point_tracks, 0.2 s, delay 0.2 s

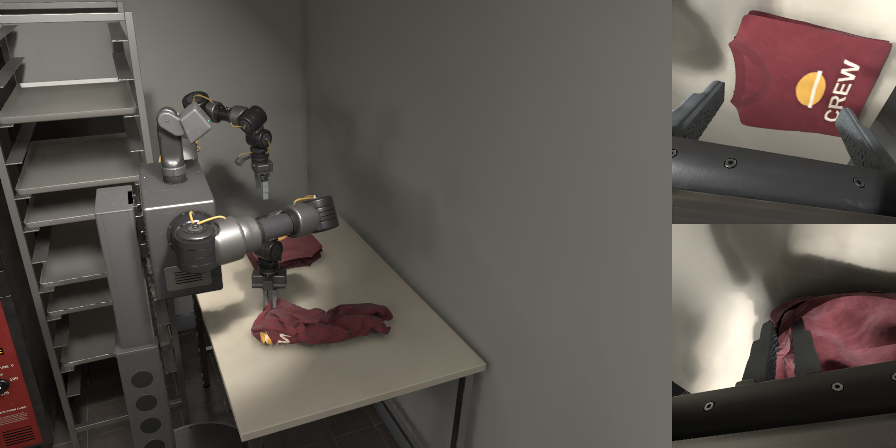R -220 268 1837, -1 91 42, 100 1 1, 16. L -284 -128 2089, 0 90 43, -35 -40 85, 110. Base. Camera 1079, 1 -90 -43
0: (268.1, 271.6, 1.786)
1: (264.3, 302.5, 1.837)
2: (274.9, 302.6, 1.837)
10: (259.1, 159.7, 2.038)
11: (257.0, 183.8, 2.144)
12: (264.9, 195.7, 2.034)
base: (0.000, 0.000, 0.000)

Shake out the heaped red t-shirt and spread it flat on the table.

0: (268.2, 271.6, 1.787)
1: (260.7, 302.5, 1.837)
2: (278.6, 302.5, 1.838)
